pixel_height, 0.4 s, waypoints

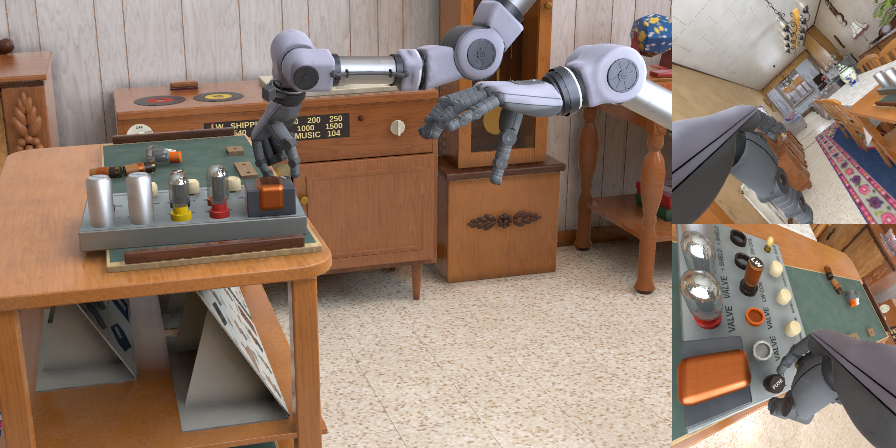R -106 477 1782, 30 94 -15, -73 33 59, 20, tips 15 22 124, 23 71 126, 5 43 74, -11 40 66, -27 38 59. L 160 323 1291, -57 80 -17, 79 59 13, 96, tips 15 12 123, 26 -105 124, 5 -106 125, -16 -106 122, -40 -102 103. Base. Camera 573, -1 31 95, 100 2 0

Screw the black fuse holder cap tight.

R283179084500501501491t500506500i499495500m500500500r500501499l500500500 Lt500500500
